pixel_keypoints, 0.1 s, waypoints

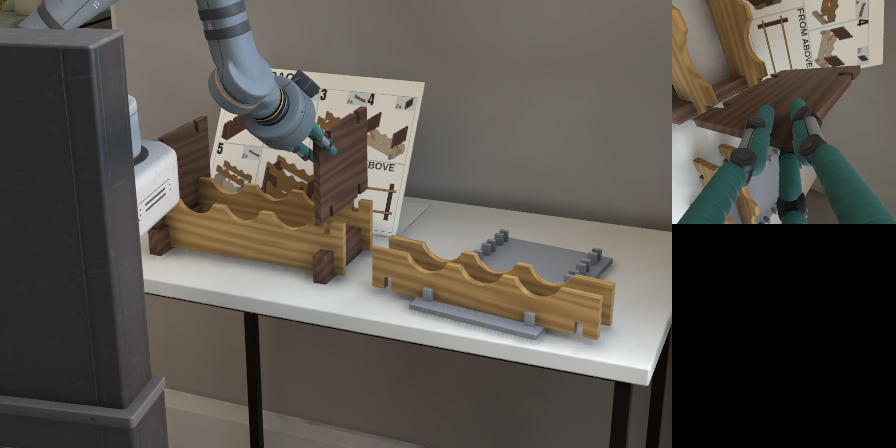R -26 -125 1848, 36 26 90, -26 -90 36, 20. Base. Camera 786, -1 -93 -36

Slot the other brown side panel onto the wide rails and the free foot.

R454355502485398503482383499 B500501500
